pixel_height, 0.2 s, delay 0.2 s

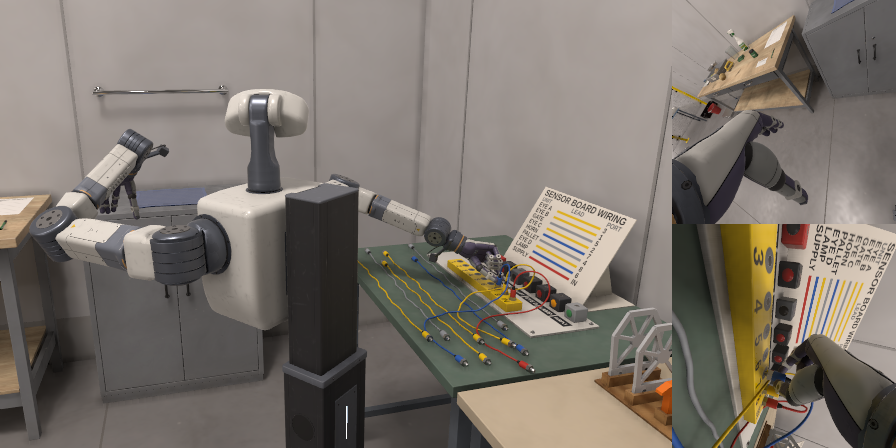R 480 645 1595, 44 55 -71, 85 0 53, 2, tips 15 35 124, 16 60 125, 7 45 63, -10 43 56, -22 42 51. L -592 432 1554, 0 100 0, 80 0 -59, 96, tips 15 12 123, 21 -106 124, 4 -106 125, -13 -107 122, -28 -104 102. Base. Camera 710, 0 29 96, 100 0 0

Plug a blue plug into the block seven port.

R496278062500500501498t503515495i503485494m500500500r500500500l500500500 L123211279 B500500500
